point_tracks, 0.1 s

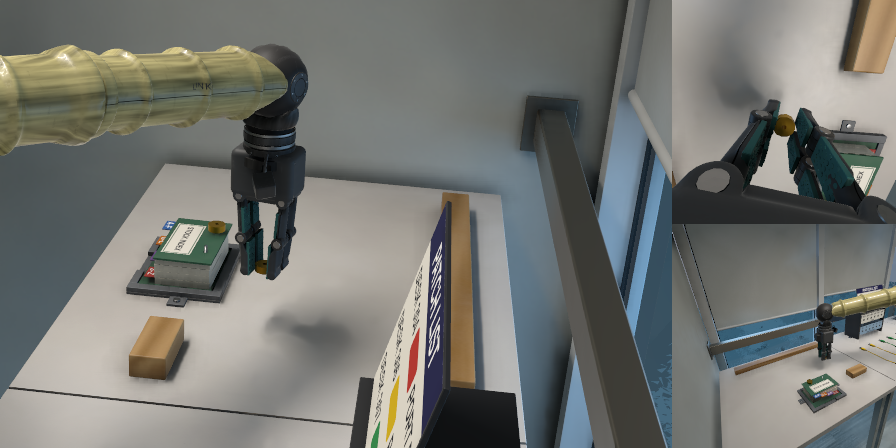R -90 42 1421, -6 92 39, -95 -17 26, 22. Base. Camera 698, 6 -92 -39
0: (267.4, 167.2, 1.375)
1: (279.5, 259.0, 1.415)
2: (248.8, 253.2, 1.426)
base: (0.000, 0.000, 0.000)

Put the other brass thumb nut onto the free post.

0: (258.4, 153.6, 1.383)
1: (269.2, 243.0, 1.431)
2: (240.0, 242.1, 1.427)
